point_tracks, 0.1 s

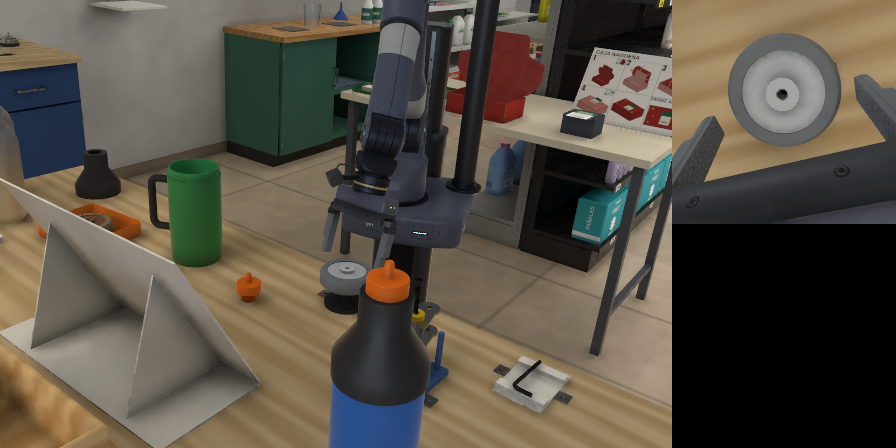R 30 57 1224, -24 96 16, -77 -29 57, 110. Base. Camera 1438, 5 -92 -40
0: (367.6, 191.3, 1.205)
1: (380.0, 265.6, 1.187)
2: (324.6, 243.5, 1.261)
base: (0.000, 0.000, 0.000)

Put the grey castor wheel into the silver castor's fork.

0: (366.3, 195.9, 1.206)
1: (378.8, 270.3, 1.188)
2: (323.5, 247.9, 1.262)
